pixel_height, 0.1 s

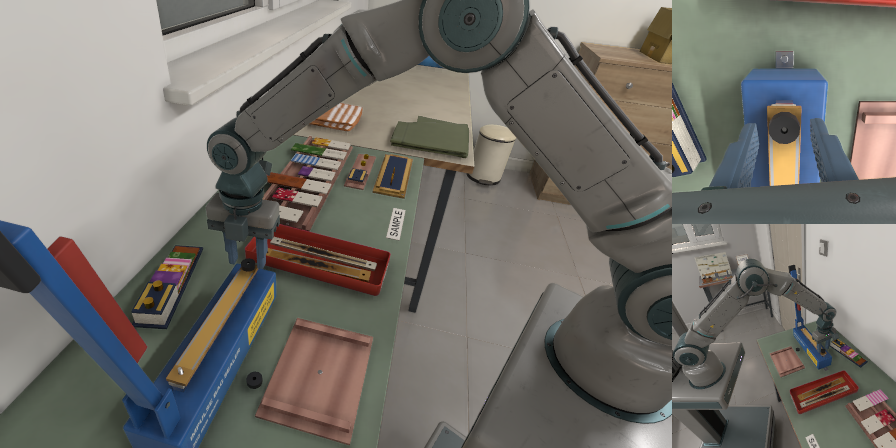R -126 489 539, 0 100 1, 99 0 -16, 42. Base. Camera 609, 4 59 80, 100 -7 0

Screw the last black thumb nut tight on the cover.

R248260137505486499500 B500500500
